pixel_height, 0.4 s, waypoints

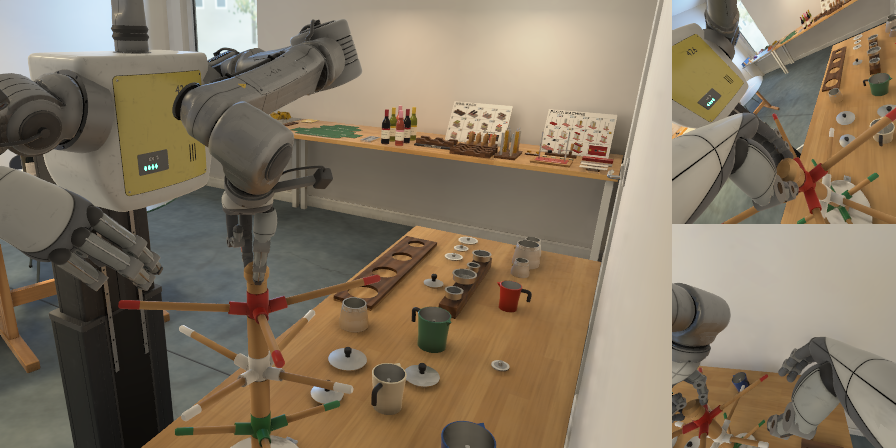R -220 235 514, 35 77 53, 83 1 -56, 58, tips 13 14 134, 26 88 136, 7 88 135, -11 43 71. L -109 333 722, -1 100 -1, 28 0 -96, 29, tips 14 -25 134, 26 -70 135, 7 -71 135, -11 -44 65. Base. Camera 727, 1 34 94, 100 -2 0

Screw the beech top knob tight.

R121261492500500500501t500499500i500500500m500500500r500500499 L257266394500548499485t504458483i496522492m499521490r500498496 B500500500
